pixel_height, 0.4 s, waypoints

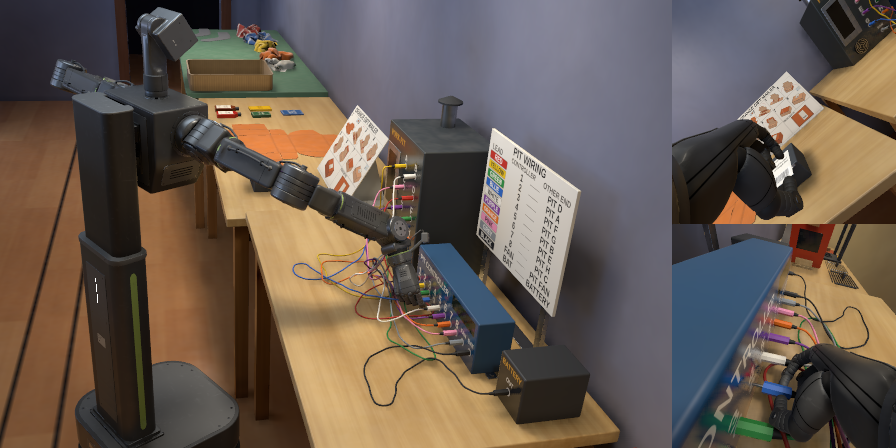R 270 957 1611, 42 89 19, 1 20 -98, 2, tips 14 28 91, 18 47 93, 6 38 52, -9 37 47, -18 35 43. L -406 833 2389, 33 94 8, -92 34 -21, 13, tips 14 -21 90, 14 -58 91, 5 -36 62, -8 -34 56, -18 -33 50. Base. Camera 994, 2 42 91, 100 -5 0

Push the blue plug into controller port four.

R421302037500500500498t502508497i500491495m500500500r500500500l501500500 L204145161500500500499t500500500i499500500m500500500r500500499l500500499 B500500500
